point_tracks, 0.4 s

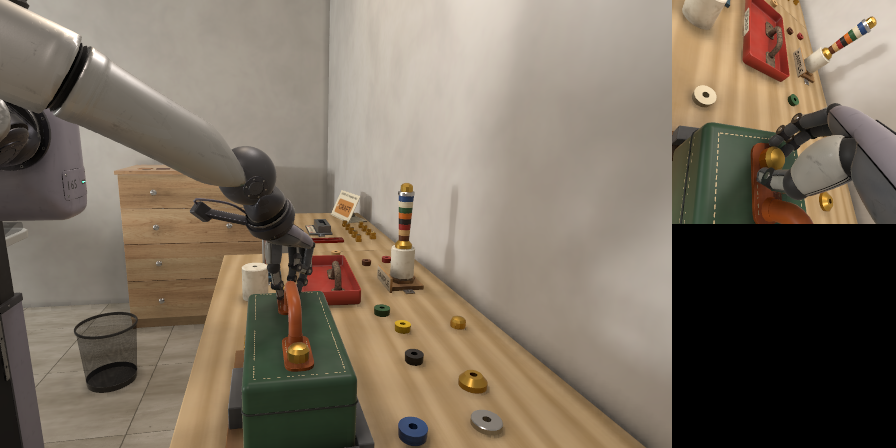R -73 96 615, -2 98 21, 50 -17 85, 21, tips 12 22 105, 21 56 105, 5 56 105, -8 36 47. Base. Camera 1168, 2 -98 -21
0: (286.3, 208.2, 0.590)
1: (278.1, 291.2, 0.598)
2: (294.7, 282.8, 0.633)
3: (0.012, 0.022, 0.105)
4: (0.021, 0.056, 0.105)
5: (0.005, 0.056, 0.105)
6: (-0.008, 0.036, 0.047)
base: (0.000, 0.000, 0.000)

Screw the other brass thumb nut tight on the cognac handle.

0: (286.5, 208.5, 0.589)
1: (291.2, 292.5, 0.595)
2: (283.2, 282.4, 0.635)
3: (0.012, 0.021, 0.105)
4: (0.021, 0.058, 0.105)
5: (0.005, 0.058, 0.105)
6: (-0.008, 0.036, 0.048)
